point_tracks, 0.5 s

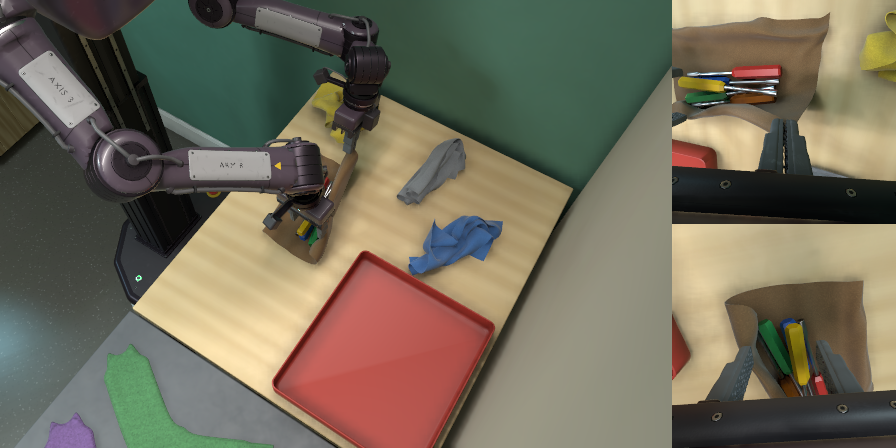R -58 -1 1251, 2 43 90, -81 -53 27, 60. L 29 -166 1272, -13 63 77, 52 -62 59, 2. Base. Camera 1957, 2 -48 -88
0: (303.6, 195.4, 1.142)
1: (322.6, 232.7, 1.240)
2: (292.2, 212.4, 1.261)
10: (357.7, 101.0, 1.180)
11: (351.1, 142.3, 1.278)
12: (346.0, 147.8, 1.265)
base: (0.000, 0.000, 0.000)

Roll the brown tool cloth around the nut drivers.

0: (298.0, 200.9, 1.121)
1: (313.2, 240.1, 1.217)
2: (291.6, 215.6, 1.242)
10: (357.7, 100.9, 1.180)
11: (350.9, 142.5, 1.278)
12: (346.2, 147.6, 1.266)
